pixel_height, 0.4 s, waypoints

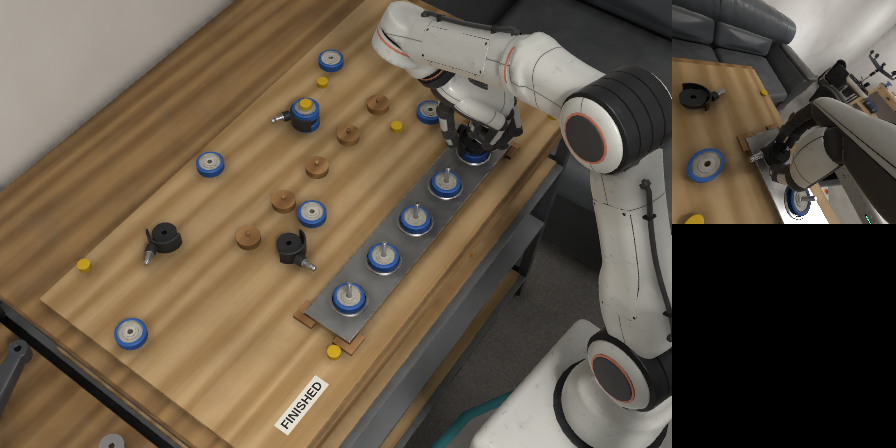R 235 1125 981, 0 100 0, 100 0 -2, 41, tips 21 34 177, 34 96 178, 9 97 178, -15 61 79, -31 60 72. Base. Camera 1190, 0 82 58, 100 1 0

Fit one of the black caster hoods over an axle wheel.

R471138063500500500506t500497500i500503500m500503500r500500500l501500500
